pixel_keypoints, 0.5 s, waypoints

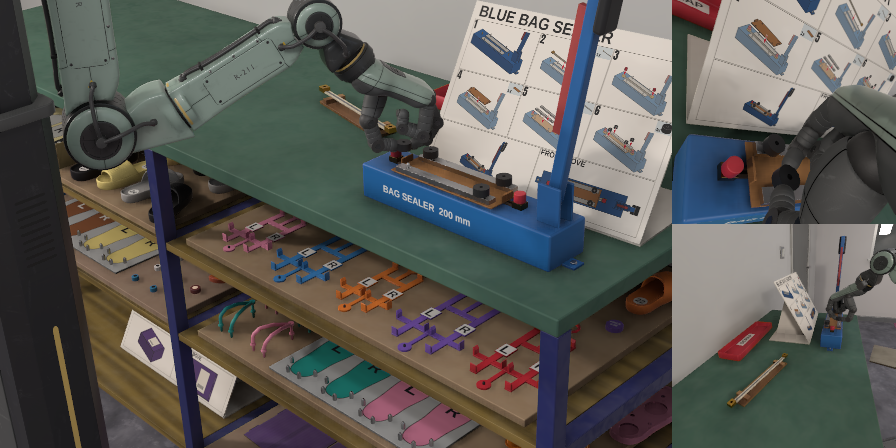R 107 -111 1727, 9 90 43, 98 -15 11, 8, tips 22 37 128, 24 73 131, 8 54 76, -13 51 68. Base. Camera 795, -5 -89 -46

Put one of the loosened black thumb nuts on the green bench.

R545268565544372565555370565t502514494i503485492m500499500r500499500 B500500500
